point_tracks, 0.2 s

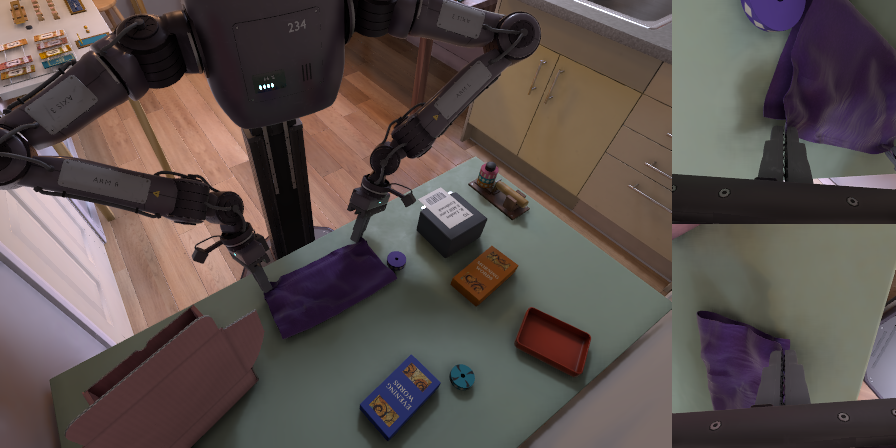R -161 139 897, 33 83 45, -57 -21 79, 2. L 52 30 982, -30 86 42, -55 20 -81, 2. Base. Camera 805, -3 -63 -77
0: (240.7, 241.8, 0.842)
1: (266.2, 285.9, 0.888)
2: (262.1, 282.8, 0.905)
10: (372.0, 192.0, 0.932)
11: (353.5, 236.1, 0.973)
12: (357.9, 234.1, 0.990)
base: (0.000, 0.000, 0.000)

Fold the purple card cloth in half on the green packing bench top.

0: (241.0, 240.2, 0.821)
1: (267.0, 285.3, 0.868)
2: (263.1, 282.4, 0.884)
10: (376.1, 189.0, 0.907)
11: (357.1, 234.3, 0.949)
12: (361.3, 232.5, 0.966)
